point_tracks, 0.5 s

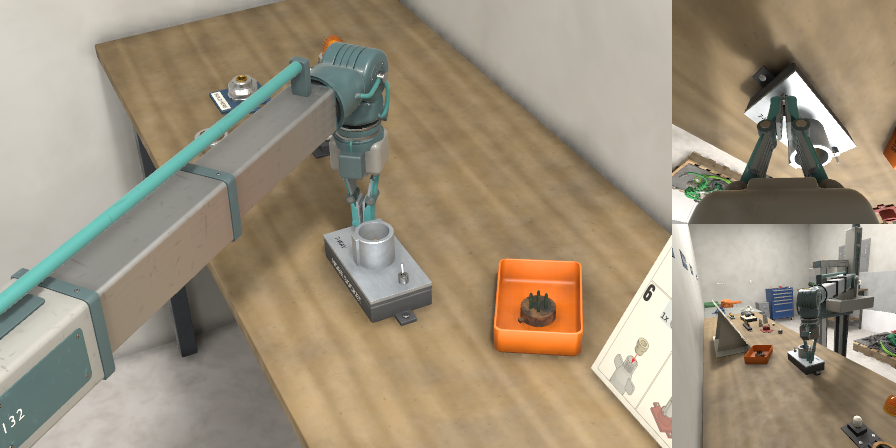R 39 -12 1588, 7 82 57, 96 11 -27, 2. Base. Camera 971, -7 -82 -57
0: (357.9, 141.7, 1.519)
1: (355.1, 213.5, 1.591)
2: (370.4, 215.2, 1.585)
base: (0.000, 0.000, 0.000)

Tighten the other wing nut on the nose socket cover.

0: (357.4, 136.2, 1.515)
1: (348.3, 210.6, 1.583)
2: (376.5, 208.1, 1.583)
